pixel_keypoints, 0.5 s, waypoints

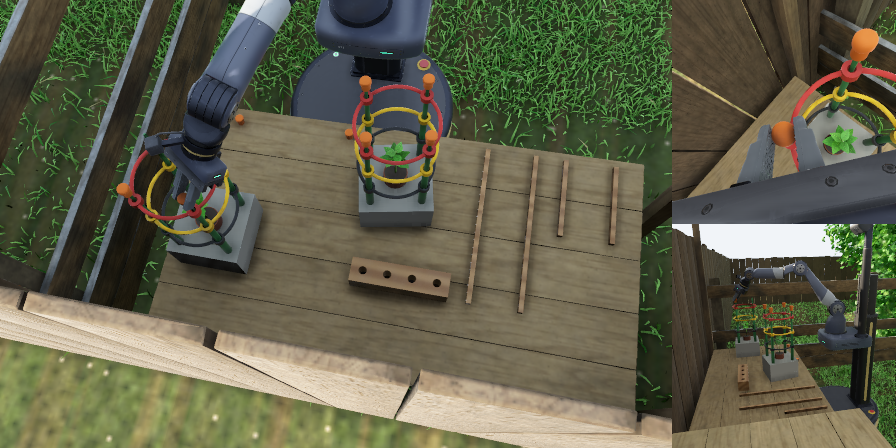R -286 -48 1103, -38 67 63, -69 -66 29, 22. Base. Camera 2087, -8 -33 -94

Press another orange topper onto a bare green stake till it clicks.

R363389499352466502345456496
